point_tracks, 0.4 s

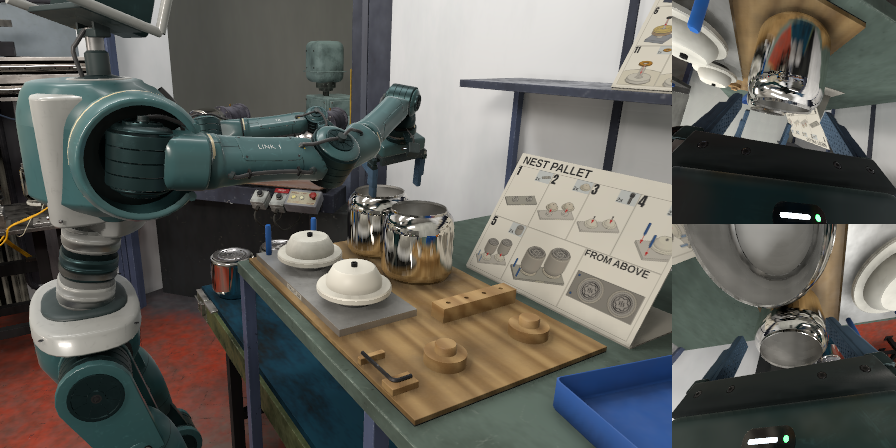R 138 -89 1236, -1 83 56, -89 24 -38, 110. L 47 -126 1378, 49 77 -41, 79 -19 58, 110. Base. Camera 497, 0 -95 -31
0: (398.4, 137.4, 1.168)
1: (417.5, 178.8, 1.260)
2: (369.9, 190.7, 1.211)
10: (330.8, 141.9, 1.427)
11: (371.9, 171.3, 1.416)
12: (333.2, 178.0, 1.340)
base: (0.000, 0.000, 0.000)

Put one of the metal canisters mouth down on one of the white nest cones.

0: (398.3, 161.9, 1.187)
1: (417.6, 200.3, 1.279)
2: (371.0, 213.9, 1.231)
10: (331.9, 173.7, 1.459)
11: (376.6, 193.2, 1.425)
12: (338.7, 200.9, 1.349)
